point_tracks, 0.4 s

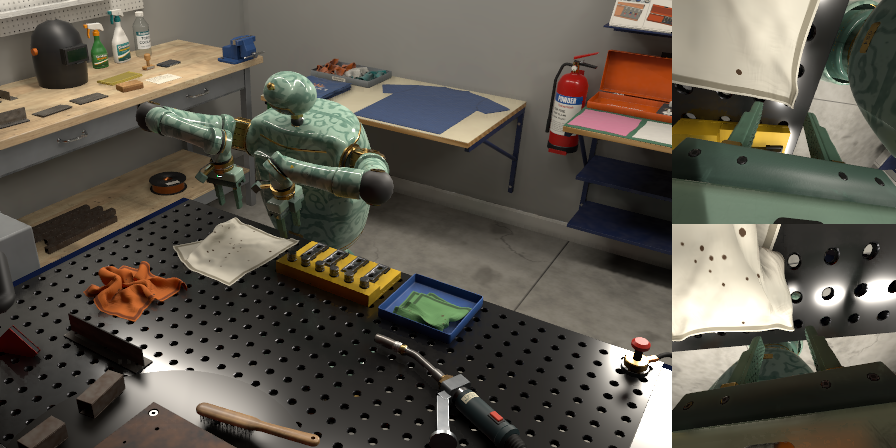R -322 -66 2135, 9 82 56, -89 -19 42, 54. L -134 11 2039, 10 79 60, 55 -55 63, 54. Base. Camera 1026, 1 -88 -47
0: (222.3, 167.4, 2.068)
1: (239.5, 203.6, 2.120)
2: (219.7, 199.3, 2.151)
10: (283.1, 193.2, 1.966)
11: (296.5, 219.9, 2.062)
12: (281.5, 233.9, 2.016)
base: (0.000, 0.000, 0.000)

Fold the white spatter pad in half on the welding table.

0: (215.3, 163.6, 2.059)
1: (228.5, 203.0, 2.098)
2: (213.2, 195.8, 2.143)
10: (278.1, 188.6, 1.949)
11: (289.4, 219.0, 2.039)
12: (273.7, 231.0, 1.988)
